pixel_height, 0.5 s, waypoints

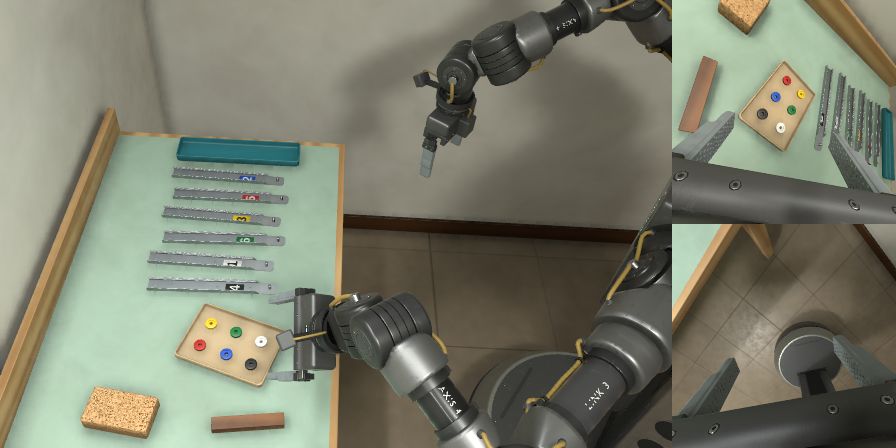R 257 878 955, 0 100 0, 60 0 80, 110. L -47 923 553, -62 71 32, -3 -43 90, 110. Camera 1050, 4 75 65, 100 -5 0

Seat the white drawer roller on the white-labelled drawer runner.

L274325121490515513500
